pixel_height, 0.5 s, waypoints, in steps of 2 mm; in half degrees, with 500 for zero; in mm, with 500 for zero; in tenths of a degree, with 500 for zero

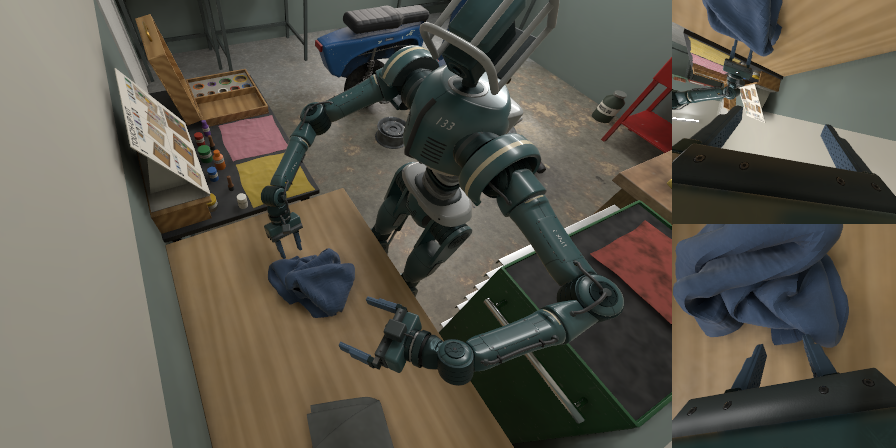R -87 968 594, 24 90 -36, -82 -1 -57, 52. L 98 711 256, -77 42 47, -52 1 -85, 110. Base. Camera 1818, 5 80 59, 100 -7 0

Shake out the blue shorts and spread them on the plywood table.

R293259408501500501500 L358323554 B500500500
